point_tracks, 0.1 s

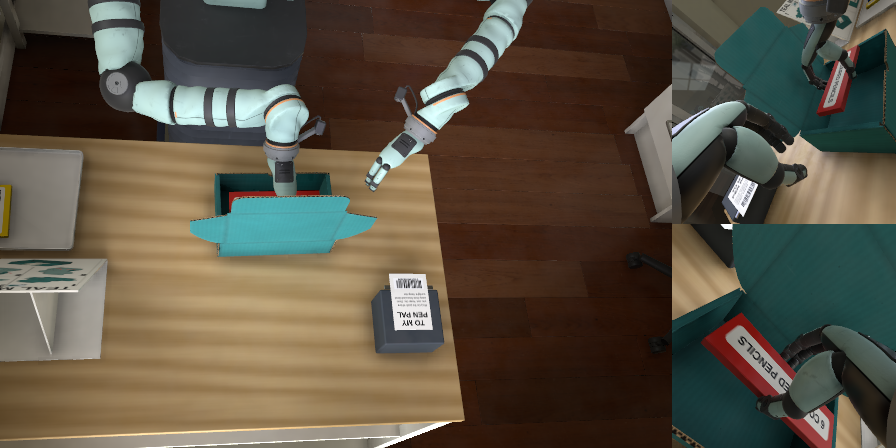R -106 -44 1264, -20 41 89, 11 91 -39, 45, tips 13 11 104, 17 68 105, 3 69 105. L 79 -90 1258, -35 56 75, 53 -54 65, 25, tips 12 -20 105, 18 -58 105, 3 -58 105. Base. Camera 1221, 19 -41 -89
0: (289.8, 171.9, 1.157)
1: (280.2, 186.3, 1.276)
2: (282.7, 215.7, 1.251)
3: (0.013, 0.011, 0.104)
4: (0.017, 0.068, 0.105)
5: (0.003, 0.069, 0.105)
10: (401.3, 136.7, 1.168)
11: (380.9, 171.7, 1.273)
12: (369.7, 183.0, 1.243)
13: (0.012, -0.020, 0.105)
14: (0.018, -0.058, 0.105)
15: (0.003, -0.058, 0.105)
base: (0.000, 0.000, 0.000)

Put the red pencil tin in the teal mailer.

0: (289.5, 185.0, 1.193)
1: (280.9, 201.4, 1.310)
2: (282.6, 223.5, 1.290)
3: (0.014, 0.031, 0.101)
4: (0.017, 0.055, 0.103)
5: (0.003, 0.062, 0.104)
10: (400.8, 136.6, 1.168)
11: (380.4, 171.7, 1.272)
12: (369.2, 183.0, 1.243)
13: (0.012, -0.020, 0.104)
